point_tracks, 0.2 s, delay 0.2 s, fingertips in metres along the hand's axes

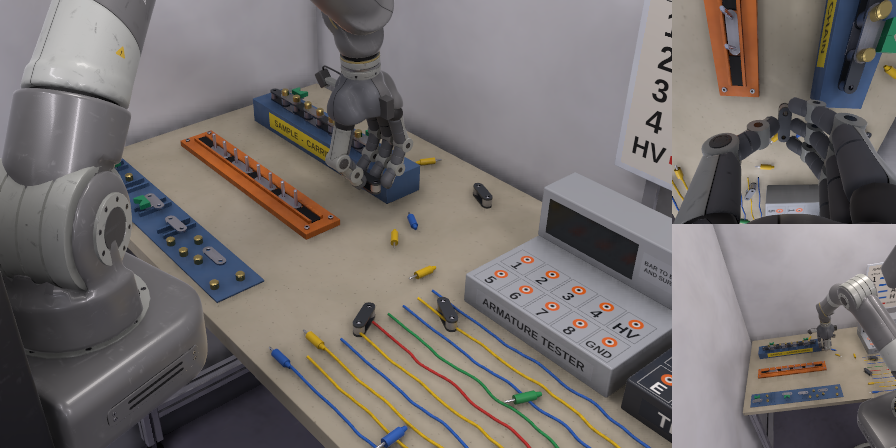R 50 -83 1333, 7 81 58, 78 -40 47, 13, tips 0 -18 175, 30 14 177, 0 18 178, -30 15 177. Camera 1557, -3 -83 -55
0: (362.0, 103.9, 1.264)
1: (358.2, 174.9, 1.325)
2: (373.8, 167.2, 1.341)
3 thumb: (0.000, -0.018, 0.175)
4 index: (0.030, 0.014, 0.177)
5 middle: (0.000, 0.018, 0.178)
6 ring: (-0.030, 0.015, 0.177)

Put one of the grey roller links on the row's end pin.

0: (299.2, 106.0, 1.275)
1: (300.6, 174.7, 1.339)
2: (310.7, 170.1, 1.349)
3 thumb: (0.000, -0.011, 0.172)
4 index: (0.030, 0.012, 0.176)
5 middle: (0.000, 0.011, 0.176)
6 ring: (-0.030, 0.012, 0.176)
